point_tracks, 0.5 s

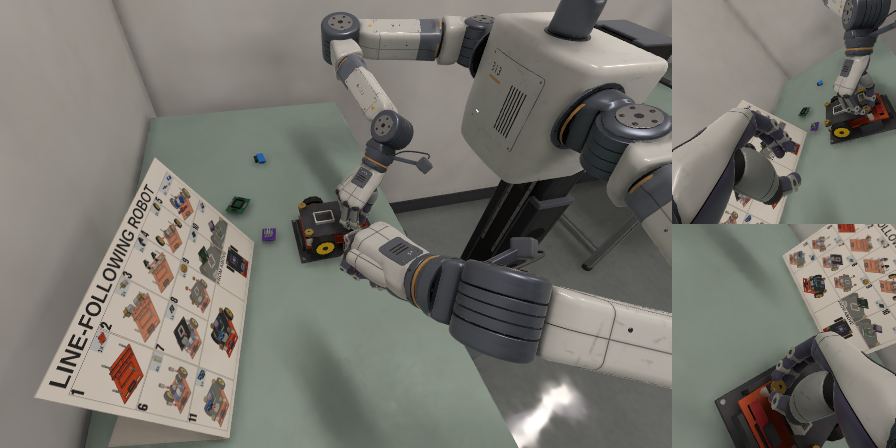R 51 -4 787, -4 68 73, -68 52 -51, 11, tips 16 33 124, 24 58 125, 6 59 125, -10 42 56, -22 42 51. L 46 66 487, -24 43 87, 55 80 -24, 26, tips 15 -26 125, 24 -67 125, 7 -67 126, -10 -40 66, -21 -39 60. Base. Camera 657, 4 -68 -73
0: (361.5, 182.6, 0.699)
1: (360.8, 218.1, 0.795)
2: (352.4, 224.8, 0.779)
3: (0.016, 0.033, 0.124)
4: (0.024, 0.058, 0.125)
5: (0.006, 0.059, 0.125)
6: (-0.010, 0.042, 0.056)
7: (-0.022, 0.042, 0.051)
10: (400.8, 235.5, 0.383)
11: (375.7, 281.2, 0.482)
12: (357.8, 255.2, 0.493)
13: (0.015, -0.026, 0.125)
14: (0.024, -0.067, 0.125)
15: (0.007, -0.067, 0.126)
16: (-0.010, -0.040, 0.066)
17: (-0.021, -0.039, 0.060)
base: (0.000, 0.000, 0.000)

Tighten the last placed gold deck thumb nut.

0: (361.3, 182.4, 0.699)
1: (360.5, 221.3, 0.788)
2: (352.1, 221.3, 0.787)
3: (0.017, 0.047, 0.119)
4: (0.022, 0.051, 0.122)
5: (0.006, 0.051, 0.122)
6: (-0.010, 0.043, 0.056)
7: (-0.021, 0.041, 0.051)
10: (400.4, 236.0, 0.383)
11: (375.4, 281.5, 0.482)
12: (357.6, 255.6, 0.493)
15: (0.007, -0.067, 0.125)
16: (-0.010, -0.040, 0.065)
